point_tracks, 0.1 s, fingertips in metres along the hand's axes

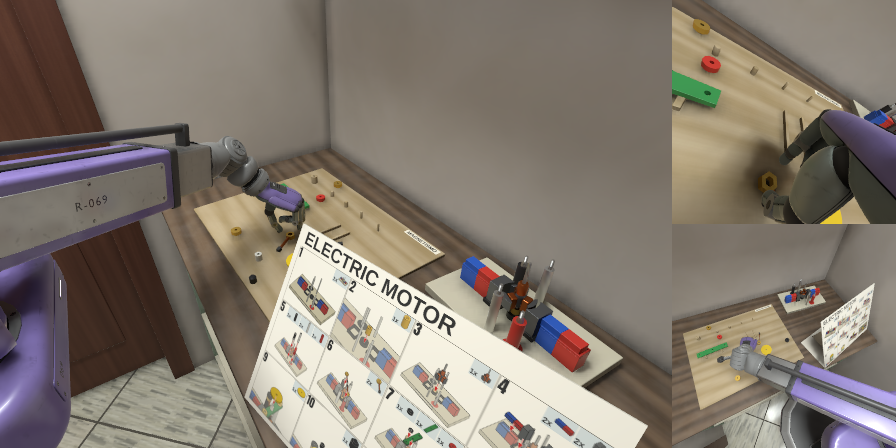R -112 6 954, 3 82 57, 99 -11 10, 16, tips 15 23 122, 15 72 123, 6 36 86, -9 32 79, -18 32 70. Base. Camera 584, -3 -82 -57
0: (283.4, 181.4, 0.886)
1: (281.3, 226.1, 0.953)
2: (296.0, 224.5, 0.956)
3 thumb: (0.015, 0.023, 0.122)
4 index: (0.015, 0.072, 0.123)
5 middle: (0.006, 0.036, 0.086)
6 ring: (-0.009, 0.032, 0.079)
7 little: (-0.018, 0.032, 0.070)
base: (0.000, 0.000, 0.000)

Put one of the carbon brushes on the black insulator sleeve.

0: (284.3, 187.9, 0.896)
1: (283.4, 231.5, 0.963)
2: (295.3, 230.2, 0.966)
3 thumb: (0.015, 0.028, 0.122)
4 index: (0.015, 0.067, 0.123)
6 ring: (-0.009, 0.031, 0.078)
7 little: (-0.018, 0.033, 0.070)
